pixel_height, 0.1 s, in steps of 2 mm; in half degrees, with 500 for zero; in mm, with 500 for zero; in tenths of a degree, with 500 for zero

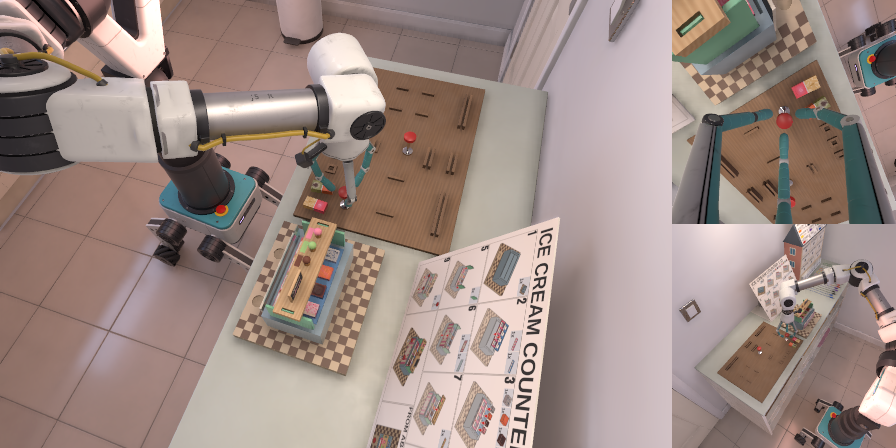R -7 688 449, 0 100 0, -19 0 98, 40, tips 0 -26 199, 23 13 199, -23 13 199. Base. Camera 1615, -3 88 48, 100 4 0

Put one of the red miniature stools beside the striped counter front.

R344190462500500500499t500500500i499499500m500500500
